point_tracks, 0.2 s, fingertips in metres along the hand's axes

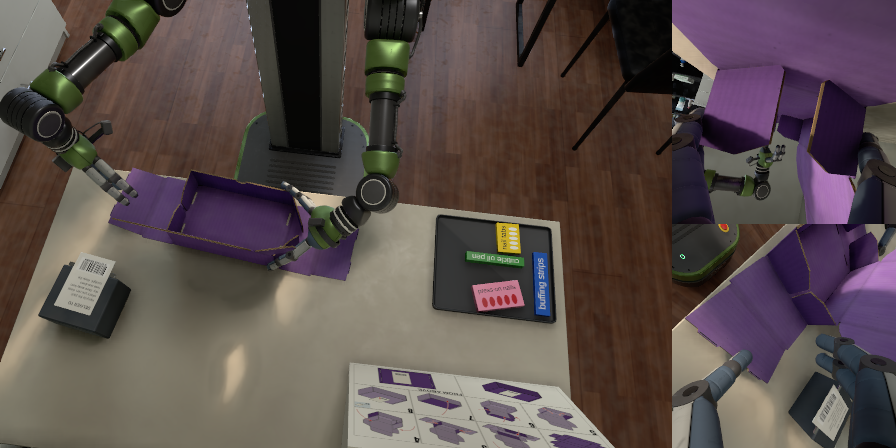R -451 -72 1044, 49 62 62, 55 32 -77, 70, tips 0 -44 146, 12 43 147, -12 43 146. L -122 5 1065, -86 -2 51, -17 95 -25, 126, tips 0 88 139, 12 -84 141, -12 -90 139. Base. Camera 1034, 2 -39 -92
0: (74.5, 148.2, 0.970)
1: (116.3, 183.0, 1.078)
2: (125.8, 194.5, 1.010)
3 thumb: (0.000, -0.044, 0.146)
4 index: (0.012, 0.043, 0.147)
5 middle: (-0.012, 0.043, 0.146)
10: (325.7, 226.6, 1.004)
11: (271.3, 258.4, 1.047)
12: (284.8, 193.5, 1.084)
13 thumb: (0.000, 0.088, 0.139)
14 index: (0.012, -0.084, 0.141)
15 middle: (-0.012, -0.090, 0.139)
base: (0.000, 0.000, 0.000)

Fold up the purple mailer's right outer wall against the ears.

0: (54.2, 147.2, 0.983)
1: (100.9, 183.5, 1.085)
2: (113.4, 183.6, 1.017)
4 index: (0.012, 0.043, 0.146)
10: (325.0, 226.4, 1.008)
11: (270.9, 258.5, 1.050)
12: (284.1, 194.0, 1.088)
13 thumb: (-0.001, 0.075, 0.145)
14 index: (0.012, -0.070, 0.148)
15 middle: (-0.011, -0.075, 0.146)
